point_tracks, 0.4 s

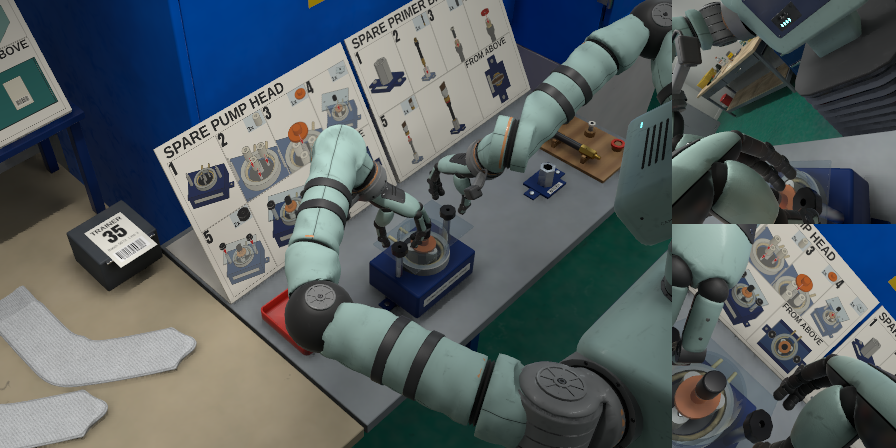R 192 -40 1447, 2 70 71, -65 -53 55, 40, tips 12 13 104, 20 66 106, 6 66 105. L 104 25 1392, 3 70 72, -100 3 1, 32, tips 18 -17 104, 20 -61 105, 4 -61 105. Base. Camera 1160, -3 -70 -71
0: (454.5, 144.3, 1.362)
1: (462.2, 208.6, 1.431)
2: (436.2, 190.1, 1.463)
3: (0.012, 0.013, 0.104)
4: (0.020, 0.066, 0.106)
5: (0.006, 0.066, 0.105)
10: (401.6, 184.0, 1.307)
11: (383.4, 238.7, 1.393)
12: (415.6, 237.7, 1.392)
13: (0.018, -0.017, 0.104)
14: (0.020, -0.061, 0.105)
15: (0.004, -0.061, 0.105)
base: (0.000, 0.000, 0.000)

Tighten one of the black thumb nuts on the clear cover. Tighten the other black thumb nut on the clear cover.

0: (469.1, 122.6, 1.335)
1: (480.5, 186.9, 1.407)
2: (445.4, 173.1, 1.433)
3: (0.012, 0.011, 0.104)
4: (0.020, 0.067, 0.106)
5: (0.005, 0.068, 0.105)
10: (401.3, 172.8, 1.272)
11: (379.3, 233.3, 1.353)
12: (418.6, 225.0, 1.364)
13: (0.014, -0.011, 0.104)
14: (0.020, -0.068, 0.105)
15: (0.005, -0.068, 0.105)
